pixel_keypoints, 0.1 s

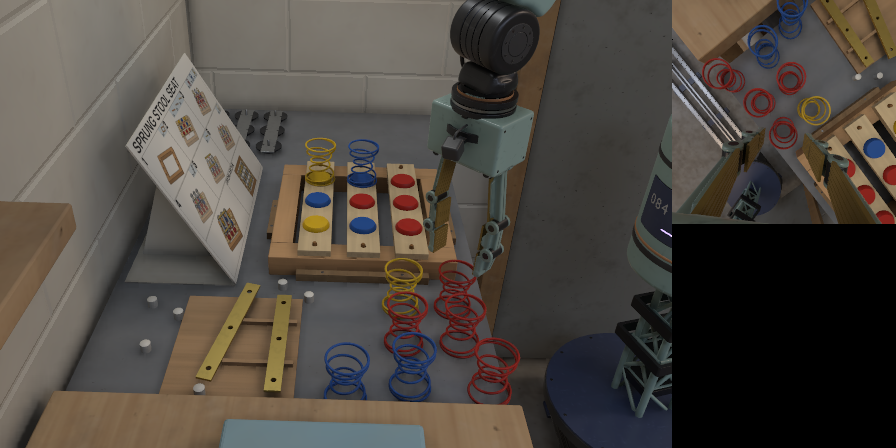R 196 37 1047, -3 83 55, -69 -41 59, 75. Base. Camera 1575, 2 -84 -55

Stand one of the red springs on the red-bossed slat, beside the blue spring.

R632450509 B500500500
